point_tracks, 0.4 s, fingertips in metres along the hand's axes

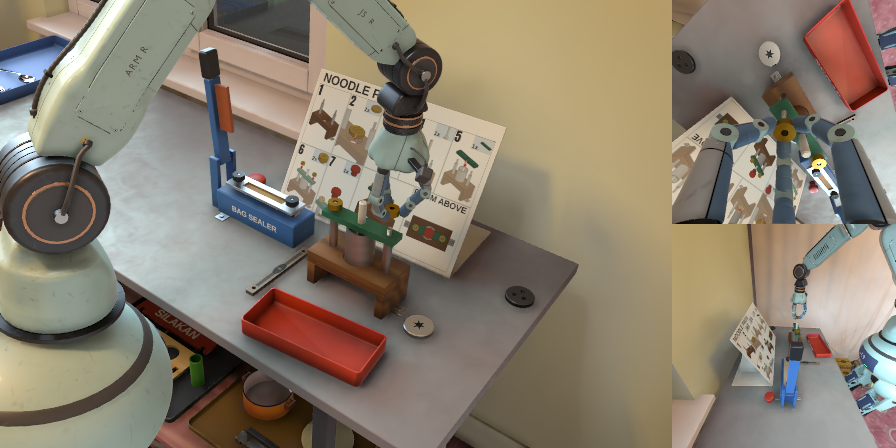R 93 -27 1150, -5 82 58, -98 -14 12, 20, tips 0 -18 146, 16 10 146, -15 8 146. Base. Camera 1586, 5 -81 -58
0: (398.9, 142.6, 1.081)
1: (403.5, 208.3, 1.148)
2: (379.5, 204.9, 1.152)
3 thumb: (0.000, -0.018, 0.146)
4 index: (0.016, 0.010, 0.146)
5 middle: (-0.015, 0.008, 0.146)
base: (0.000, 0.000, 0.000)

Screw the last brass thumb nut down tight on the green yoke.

0: (397.9, 151.2, 1.092)
1: (398.0, 215.2, 1.159)
2: (383.2, 213.0, 1.162)
3 thumb: (0.000, -0.008, 0.142)
4 index: (0.002, 0.000, 0.138)
5 middle: (-0.002, 0.003, 0.140)
